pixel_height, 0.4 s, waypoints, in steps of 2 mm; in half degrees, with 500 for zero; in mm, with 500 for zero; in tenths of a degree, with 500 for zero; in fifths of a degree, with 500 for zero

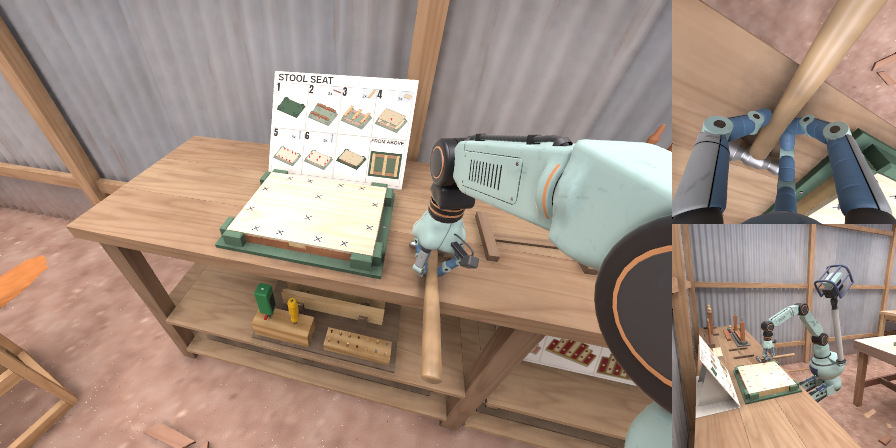R 194 477 402, 1 100 -1, -97 1 24, 13, tips 0 -24 146, 6 8 141, -6 8 141. Base. Head 14 41. Camera 1276, 0 66 75, 100 0 0

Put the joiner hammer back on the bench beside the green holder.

R428253409500500500501t500534479i486478484m514478485 B500500500
